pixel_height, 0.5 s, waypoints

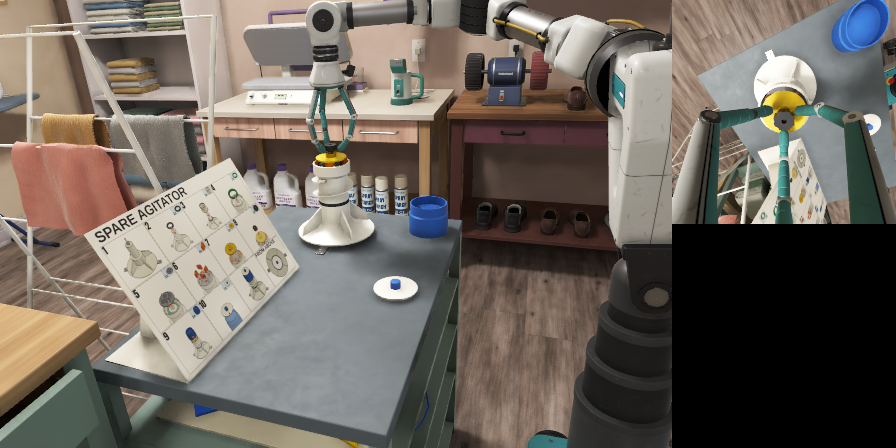R -37 348 1254, -2 100 0, 27 1 -96, 37, tips 0 -25 199, 21 13 199, -22 13 199. Base. Camera 586, -3 41 91, 100 7 0

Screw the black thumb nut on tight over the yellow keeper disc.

R329145238503365499501t500500500i501500500m500500500 B500500500
